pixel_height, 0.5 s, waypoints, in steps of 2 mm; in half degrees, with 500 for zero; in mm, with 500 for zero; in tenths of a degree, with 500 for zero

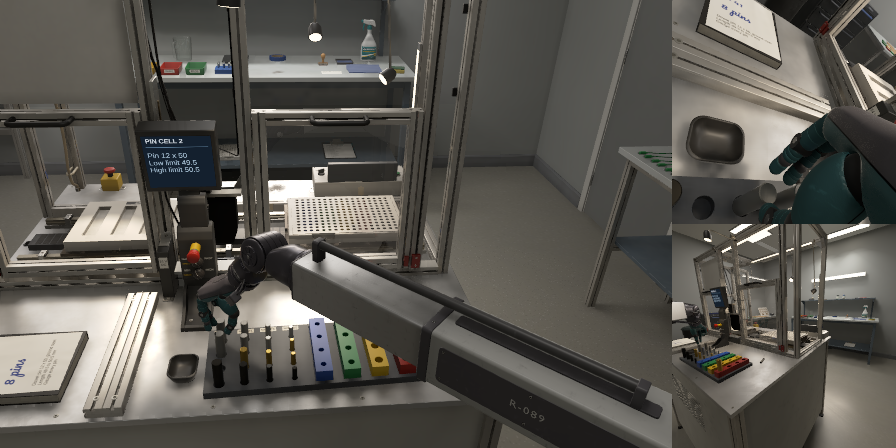R -223 727 869, 1 100 0, -91 1 41, 25, tips 15 27 122, 24 68 123, 7 67 123, -9 31 78, -18 32 70. Base. Camera 1718, 1 49 87, 100 -2 0

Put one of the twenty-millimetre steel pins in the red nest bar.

R219334483500500501489t500506500i500492499m500495500r500500499l500500500 B500500500
